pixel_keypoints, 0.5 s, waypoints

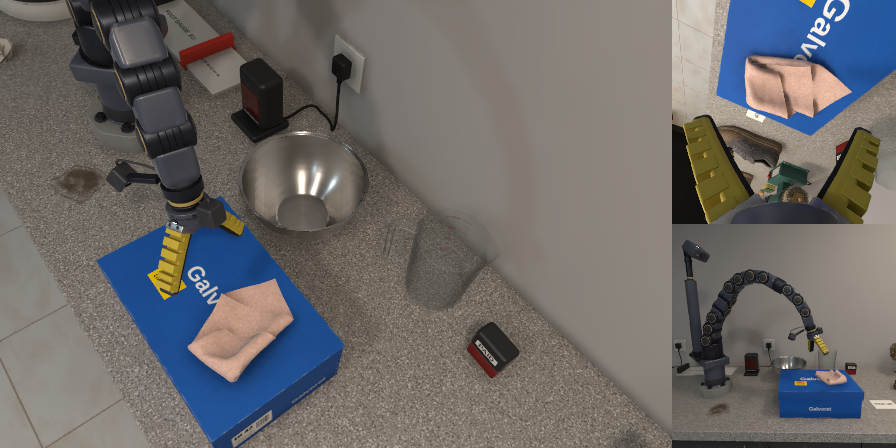R -161 42 673, 8 78 62, 52 -56 65, 82. Camera 1733, 8 -58 -81

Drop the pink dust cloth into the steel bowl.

R364484564351625570423583517
